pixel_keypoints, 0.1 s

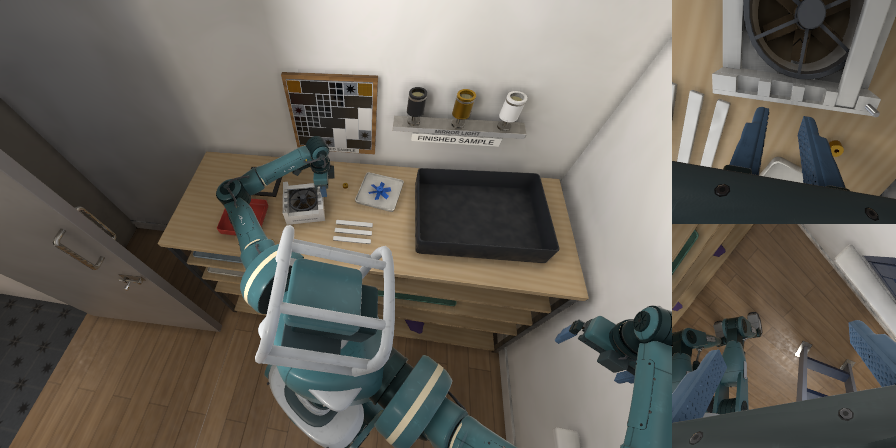R 537 281 694, 7 54 84, 74 53 -41, 110. L -44 -126 1220, 7 55 83, 0 -84 55, 28. Base. Camera 1055, -7 -54 -84

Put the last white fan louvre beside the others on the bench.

R789676500 L471407520475433519476446519 B500500500
